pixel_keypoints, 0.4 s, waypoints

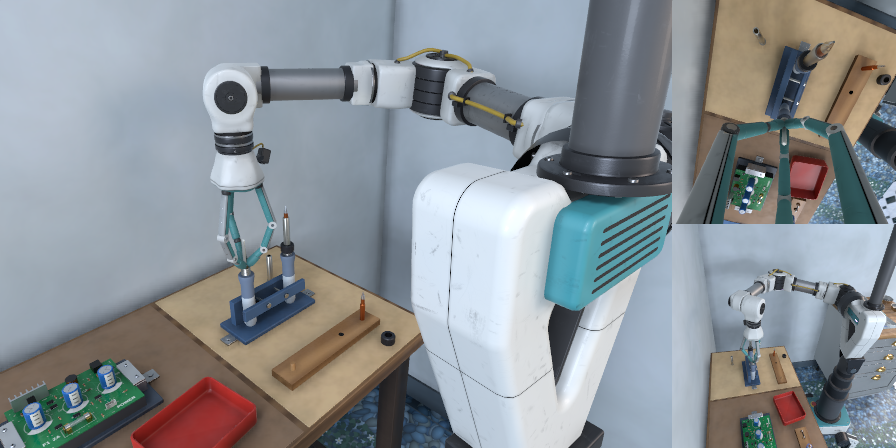R -161 65 817, -1 90 44, 59 36 -72, 1, tips 0 -6 199, 6 3 199, -7 5 199. Base. Camera 564, 1 -90 -44

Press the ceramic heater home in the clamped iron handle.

R403457496407547494411553498t500510497i488493495m512493495
